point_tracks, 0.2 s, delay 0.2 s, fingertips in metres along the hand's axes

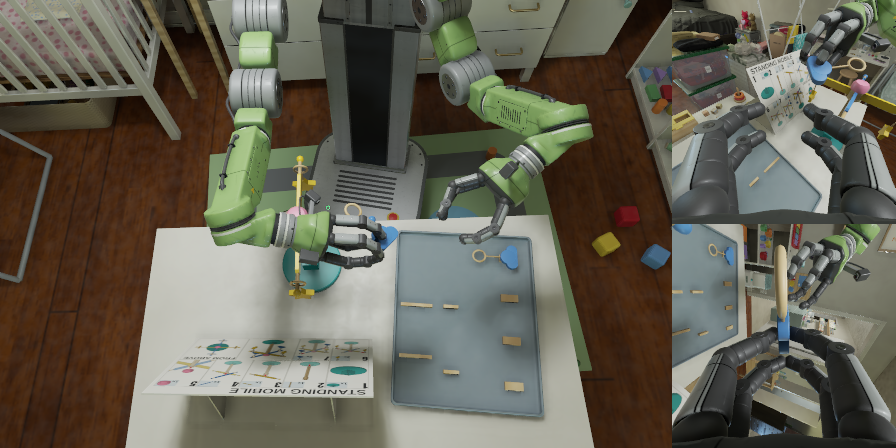R 71 41 883, 96 18 19, 26 -53 -81, 6, tips 19 -11 146, 18 11 146, -18 7 144, -18 -4 144. L 217 2 916, -72 68 15, -62 -73 30, 42, tips 19 29 147, 18 -29 147, -18 -29 147, -18 30 146. Base. Camera 1201, -7 -40 -91
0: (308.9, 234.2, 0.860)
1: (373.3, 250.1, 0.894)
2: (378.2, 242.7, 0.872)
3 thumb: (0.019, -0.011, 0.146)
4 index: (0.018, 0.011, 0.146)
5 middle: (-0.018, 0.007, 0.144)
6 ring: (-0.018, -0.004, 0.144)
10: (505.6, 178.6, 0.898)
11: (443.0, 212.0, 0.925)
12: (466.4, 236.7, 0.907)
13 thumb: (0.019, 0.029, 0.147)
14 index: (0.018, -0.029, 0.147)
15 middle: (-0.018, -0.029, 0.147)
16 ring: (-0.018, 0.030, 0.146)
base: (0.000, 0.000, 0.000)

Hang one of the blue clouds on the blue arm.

0: (309.0, 234.8, 0.860)
1: (374.0, 249.8, 0.891)
2: (377.7, 244.2, 0.875)
3 thumb: (0.019, 0.004, 0.139)
4 index: (0.018, -0.010, 0.136)
5 middle: (-0.018, -0.007, 0.137)
6 ring: (-0.018, 0.010, 0.136)
10: (533.8, 184.3, 0.981)
11: (485.6, 227.9, 1.011)
12: (513.1, 244.6, 0.996)
